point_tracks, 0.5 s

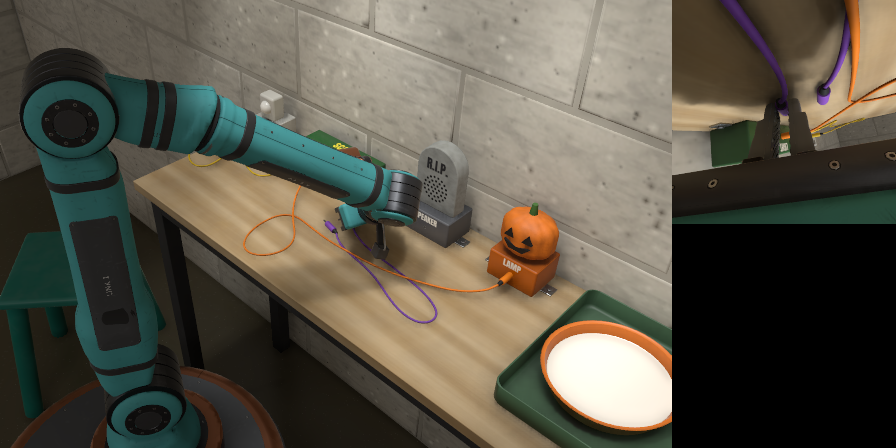R 28 -13 1406, -34 14 93, -89 28 -37, 11. Camera 871, 0 -79 -61
0: (371.6, 207.1, 1.294)
1: (355.2, 214.6, 1.412)
2: (341.9, 218.9, 1.400)

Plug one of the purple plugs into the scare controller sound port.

0: (347.8, 196.4, 1.283)
1: (347.5, 203.5, 1.403)
2: (337.7, 204.1, 1.401)
